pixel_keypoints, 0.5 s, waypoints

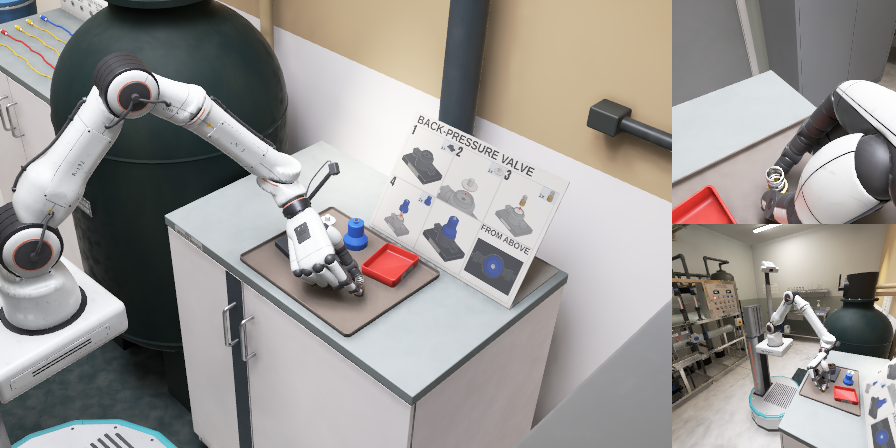R 45 127 1796, 62 65 44, -5 59 -81, 10, tips 21 45 176, 22 87 178, 9 64 89, -14 60 80, -31 59 72. Camera 2055, 2 -81 -59

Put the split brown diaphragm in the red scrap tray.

R485533500520576503519595497t500491500i499511500m500498511r500498510l501496511
